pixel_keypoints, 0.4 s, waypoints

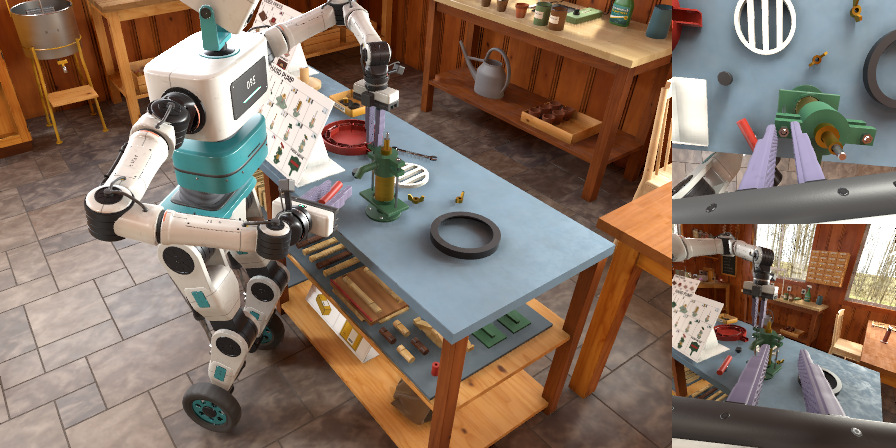R 2 -76 1290, 46 -41 79, 89 26 -38, 40. L 112 -246 1714, 1 80 59, 73 40 -55, 20. Base. Camera 1037, -1 -81 -59

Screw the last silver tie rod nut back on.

R473479500488442500512452500 L538317500540375504534372496 B500500500
